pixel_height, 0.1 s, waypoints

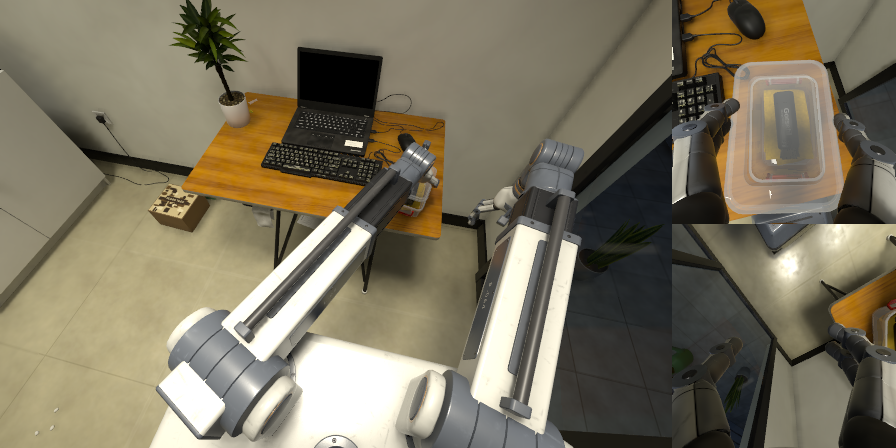R 404 632 394, 0 100 0, -74 1 68, 95, tips 0 -56 146, 12 56 147, -12 56 146. L 248 684 625, 25 81 54, 88 5 -48, 109, tips 0 64 146, 12 -57 148, -12 -67 146. Camera 791, 0 84 55, 100 0 0

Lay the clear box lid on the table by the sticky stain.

R494229160500500500501t500499500i500500500m500500500 L388168119500499500485t500491501i500501500m500512502
